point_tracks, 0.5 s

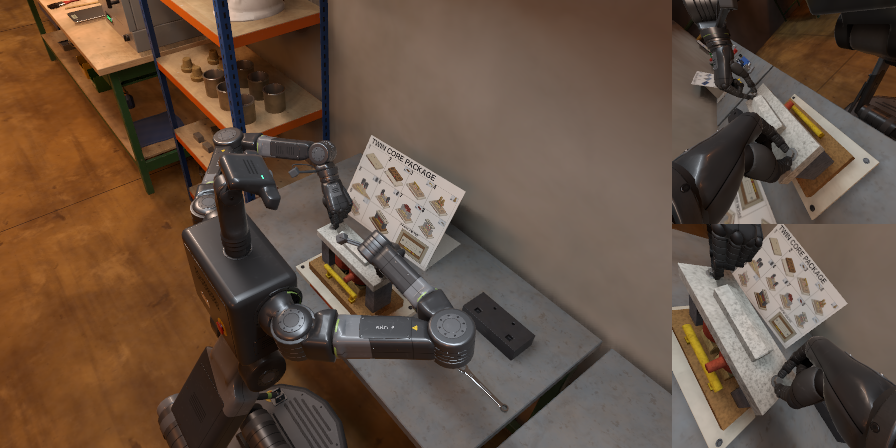R 130 131 1499, 1 72 69, 43 -62 65, 2, tips 12 34 124, 16 57 125, 6 45 63, -10 43 56, -22 42 50. L -7 -2 1639, 1 72 69, -42 -63 66, 0, tips 12 -39 123, 16 -60 125, 7 -45 63, -10 -43 56, -22 -42 51. Base. Camera 2185, 0 -72 -69
0: (383.4, 239.5, 1.416)
1: (379.6, 272.0, 1.491)
2: (382.5, 266.7, 1.506)
3: (0.012, 0.034, 0.124)
4: (0.016, 0.057, 0.125)
5: (0.006, 0.045, 0.063)
6: (-0.010, 0.043, 0.056)
7: (-0.022, 0.042, 0.050)
10: (331.9, 192.9, 1.555)
11: (331.3, 220.4, 1.645)
12: (333.9, 224.4, 1.632)
13: (0.012, -0.039, 0.123)
14: (0.016, -0.060, 0.125)
15: (0.007, -0.045, 0.063)
16: (-0.010, -0.043, 0.056)
17: (-0.022, -0.042, 0.051)
base: (0.000, 0.000, 0.000)

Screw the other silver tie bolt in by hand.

0: (383.5, 240.5, 1.417)
1: (377.8, 271.2, 1.497)
2: (384.4, 269.3, 1.502)
3: (0.021, 0.049, 0.119)
4: (0.018, 0.047, 0.122)
10: (331.5, 193.9, 1.555)
11: (333.0, 221.4, 1.644)
12: (330.8, 225.6, 1.631)
13: (0.016, -0.048, 0.120)
14: (0.018, -0.049, 0.122)
16: (-0.011, -0.043, 0.055)
base: (0.000, 0.000, -0.001)
